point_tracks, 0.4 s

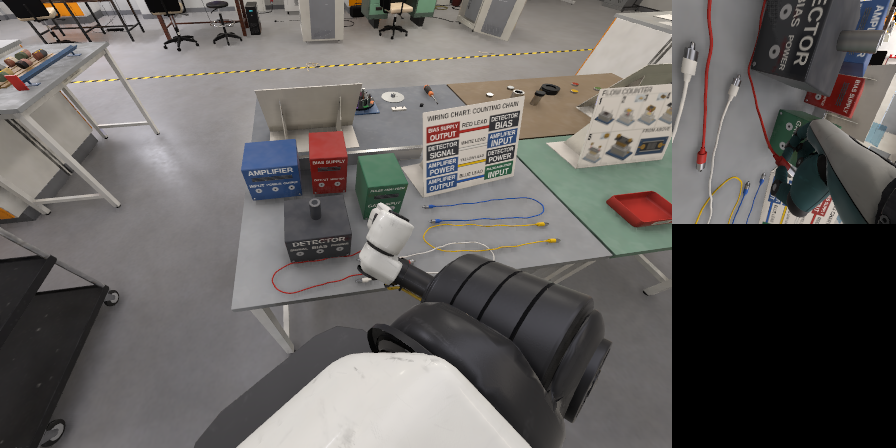R 170 10 681, 70 7 71, -66 -31 69, 2, tips 19 34 106, 19 57 107, 6 45 63, -10 43 56, -22 42 51. Base. Head -38 52. Camera 1536, 0 -61 -79
0: (369.5, 223.4, 0.596)
1: (398.4, 227.7, 0.674)
2: (391.8, 225.2, 0.689)
3: (0.019, 0.034, 0.106)
4: (0.019, 0.057, 0.107)
5: (0.006, 0.045, 0.063)
6: (-0.010, 0.043, 0.056)
7: (-0.022, 0.042, 0.051)
base: (0.000, 0.000, 0.000)
head: (-0.665, 0.907)

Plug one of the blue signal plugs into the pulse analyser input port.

0: (366.7, 225.2, 0.603)
1: (393.3, 224.6, 0.686)
2: (387.0, 224.5, 0.699)
3: (0.019, 0.046, 0.099)
4: (0.021, 0.044, 0.099)
5: (0.007, 0.045, 0.063)
6: (-0.011, 0.042, 0.056)
7: (-0.021, 0.041, 0.051)
